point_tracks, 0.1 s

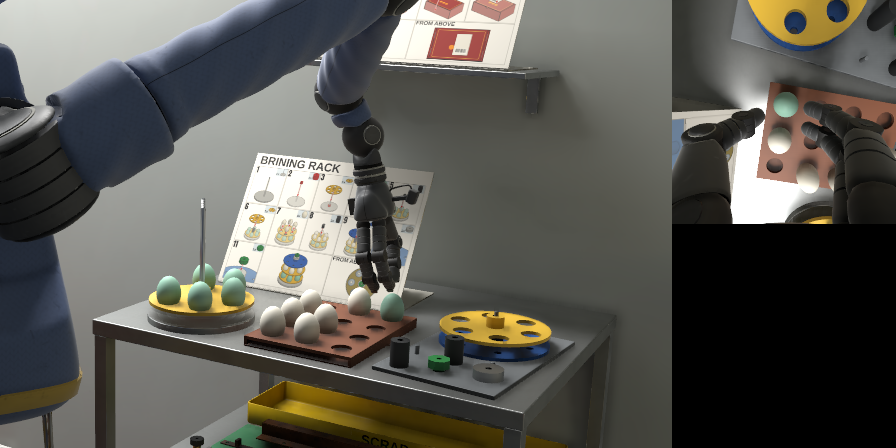R 95 97 1874, 17 98 12, -36 18 -92, 50, tips 0 -37 177, 15 35 178, -15 35 178. Base. Camera 1358, 4 -98 -20
0: (375.2, 211.8, 1.859)
1: (391.9, 271.0, 1.906)
2: (380.0, 279.5, 1.842)
3: (0.000, -0.037, 0.177)
4: (0.015, 0.035, 0.178)
5: (-0.015, 0.035, 0.178)
base: (0.000, 0.000, 0.000)

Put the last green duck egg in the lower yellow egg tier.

0: (377.3, 220.2, 1.861)
1: (393.9, 279.2, 1.907)
2: (382.0, 287.9, 1.843)
